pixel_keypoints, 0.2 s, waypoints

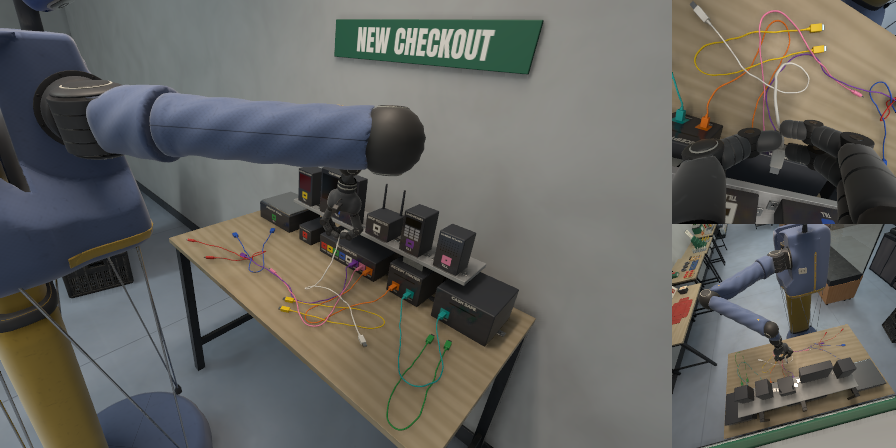R 11 42 1197, -12 85 52, -89 -33 32, 0, tips 0 -14 159, 15 4 159, -15 12 160. Base. Camera 787, 6 -89 -45

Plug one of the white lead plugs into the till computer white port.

R500488545500534537496532538t500504497i500498499m500495498 B500500500
